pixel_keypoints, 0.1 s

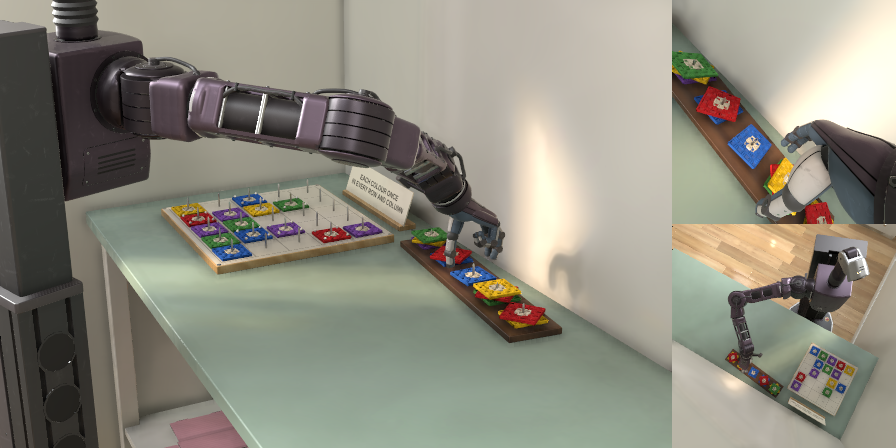R 221 53 1722, 1 94 34, 86 -18 48, 69, tips 13 -1 104, 20 80 105, 5 80 105, -8 34 55, -18 33 50. Base. Camera 717, -1 -94 -34

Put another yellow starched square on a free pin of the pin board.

R658456485630569487679554484t500500500i500501500m500500500r500500500l500500500 B500500500
